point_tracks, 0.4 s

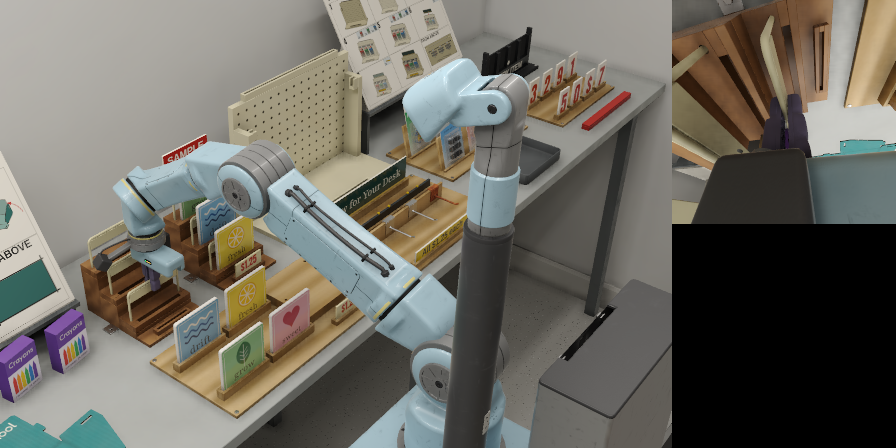R -348 109 1792, -1 84 55, 78 35 -52, 4. Base. Camera 2017, 1 -83 -55
0: (144.3, 227.7, 1.726)
1: (146.5, 278.3, 1.798)
2: (155.1, 283.2, 1.786)
base: (0.000, 0.000, 0.000)

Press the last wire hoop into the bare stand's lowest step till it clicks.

0: (145.2, 234.6, 1.735)
1: (148.0, 285.2, 1.806)
2: (155.1, 289.2, 1.795)
